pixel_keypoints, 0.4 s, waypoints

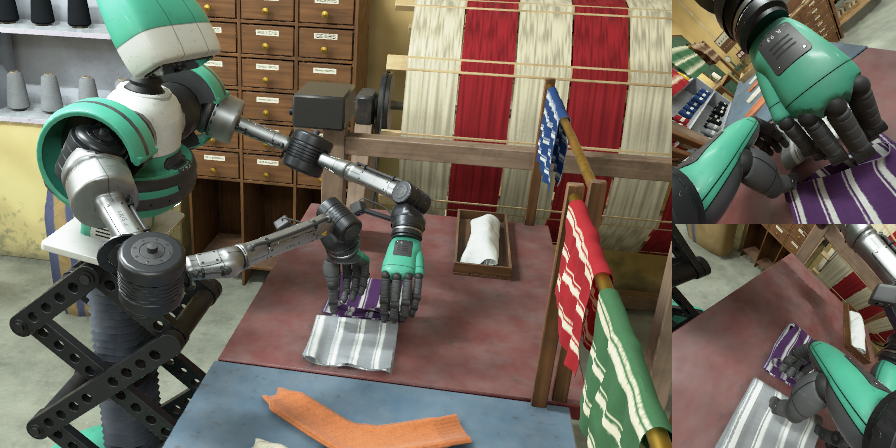R 1 146 1378, -4 95 31, 18 -30 94, 40, tips 15 19 124, 21 74 125, 4 74 125, -13 75 122, -28 76 109. L 101 162 1364, -7 96 25, 17 -24 96, 40, tips 15 -19 125, 21 -75 126, 4 -75 125, -12 -75 121, -28 -76 109. Base. Camera 1513, 3 -92 -39

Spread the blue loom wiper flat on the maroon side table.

R502507484496607482502588486t500500500l500500500 L559518483554603482552618485t500500500i500500500m500501500r500500500l500500500 B500500500
